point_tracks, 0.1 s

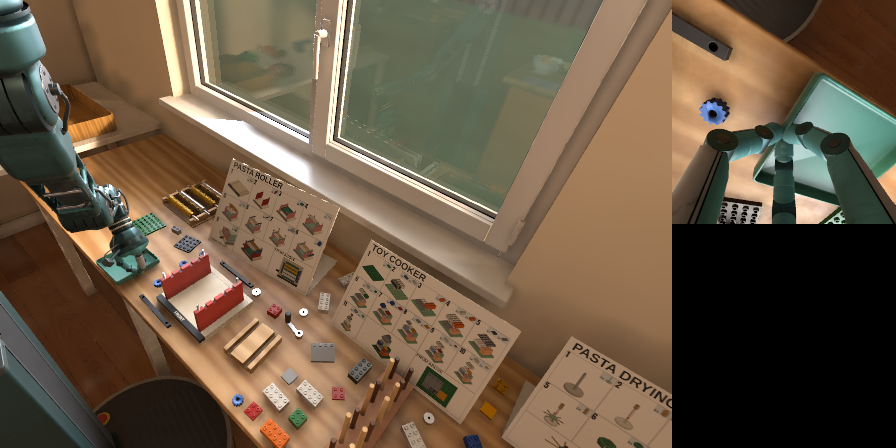R -608 138 1123, -11 76 64, -76 -47 44, 0, tips 0 -10 151, 5 3 152, -5 3 151. Base. Camera 918, 10 -76 -64
0: (127.2, 239.4, 1.046)
1: (139.0, 269.7, 1.119)
2: (135.6, 266.3, 1.128)
3: (0.000, -0.010, 0.151)
4: (0.005, 0.003, 0.152)
5: (-0.005, 0.003, 0.151)
base: (0.000, 0.000, 0.000)

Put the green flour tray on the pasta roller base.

0: (123.0, 236.9, 1.022)
1: (139.1, 270.8, 1.089)
2: (128.5, 260.8, 1.112)
3: (0.000, 0.017, 0.132)
4: (-0.029, -0.017, 0.118)
5: (0.027, -0.015, 0.119)
